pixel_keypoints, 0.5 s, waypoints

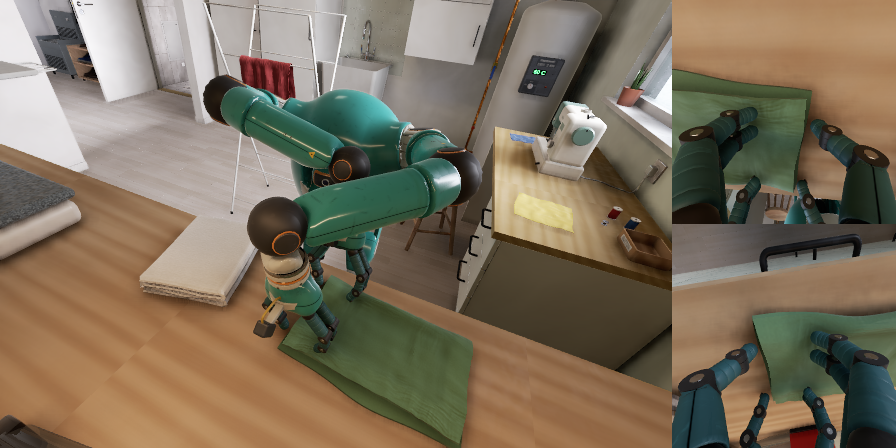R 0 121 603, -10 93 36, 88 24 -40, 58, tips 0 -38 145, 12 37 147, -12 37 147. L -58 182 516, 5 76 64, -89 -26 38, 59, tips 0 39 146, 12 -37 147, -12 -37 147. Camera 483, 8 -80 -60

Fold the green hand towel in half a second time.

R506511508484585505516602509t500504500i500496500m500496500 L456595506449649503484674507t500496500i500504500m500505500
